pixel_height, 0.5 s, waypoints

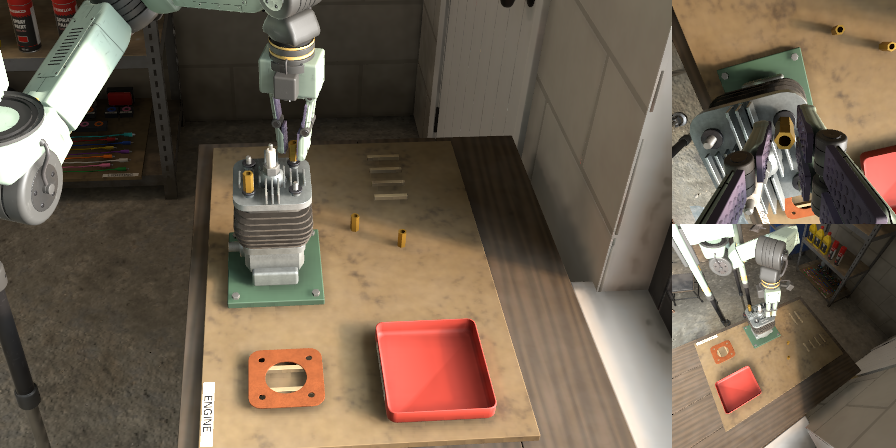R -51 766 1108, 0 100 -1, 98 0 -19, 19. Base. Camera 1005, 1 64 77, 100 -2 0

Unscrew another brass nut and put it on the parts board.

R292141239500632499500 B500500500
